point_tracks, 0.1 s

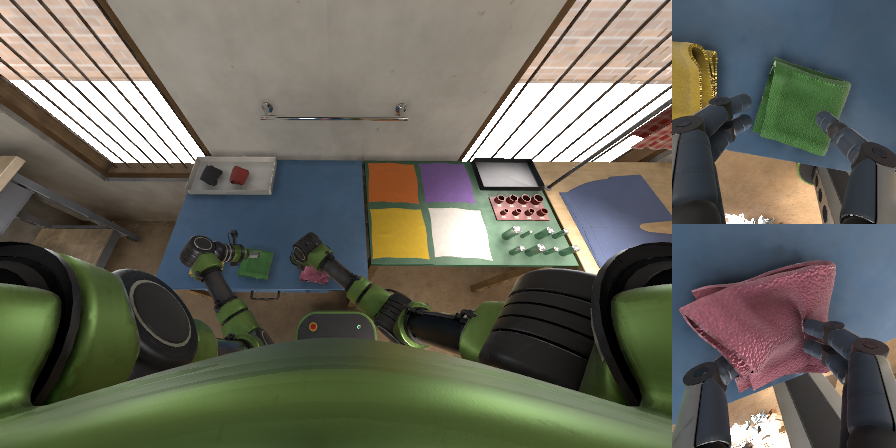R -89 180 936, 31 45 84, 95 -7 -31, 37, tips 0 -27 145, 12 28 146, -12 27 146. L -363 128 890, -10 21 97, 99 -1 10, 65, tips 0 42 145, 12 -40 146, -12 -40 146. Base. Head 0 63. Camera 1705, 0 -45 -89
0: (301.1, 256.6, 0.835)
1: (307.3, 266.1, 0.945)
2: (319.9, 266.0, 0.927)
3: (0.000, -0.027, 0.145)
4: (0.012, 0.028, 0.146)
5: (-0.012, 0.027, 0.146)
10: (233.4, 252.8, 0.774)
11: (254.7, 254.9, 0.895)
12: (232.6, 255.5, 0.886)
13: (0.000, 0.042, 0.145)
14: (0.012, -0.040, 0.146)
15: (-0.012, -0.040, 0.146)
base: (0.000, 0.000, 0.000)
head: (0.001, 1.101)

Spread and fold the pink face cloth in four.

0: (303.1, 256.7, 0.835)
1: (306.3, 266.1, 0.948)
2: (323.9, 266.1, 0.924)
3: (0.000, -0.042, 0.145)
4: (0.012, 0.039, 0.146)
5: (-0.012, 0.040, 0.146)
10: (233.4, 252.7, 0.774)
11: (254.8, 254.8, 0.895)
12: (232.6, 255.4, 0.886)
13: (0.000, 0.041, 0.145)
14: (0.012, -0.041, 0.146)
head: (0.003, 1.100)
